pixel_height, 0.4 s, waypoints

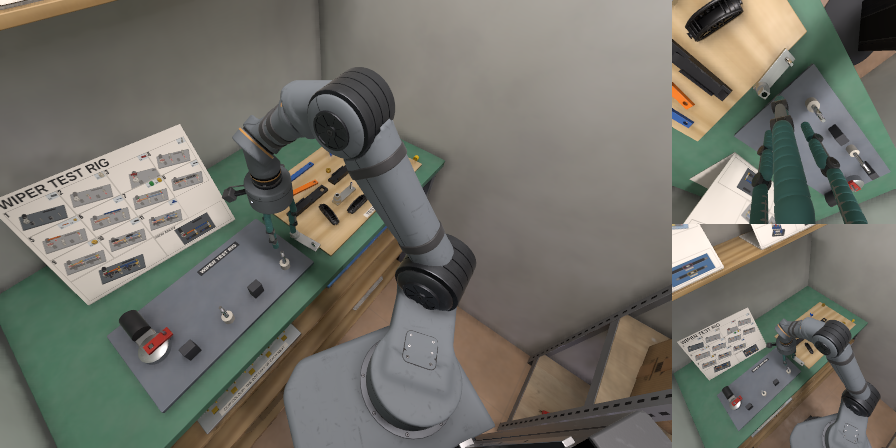R -150 644 467, -2 100 2, 77 3 -64, 57. Camera 732, 0 79 61, 100 0 0

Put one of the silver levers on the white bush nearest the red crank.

R317200088498501498500
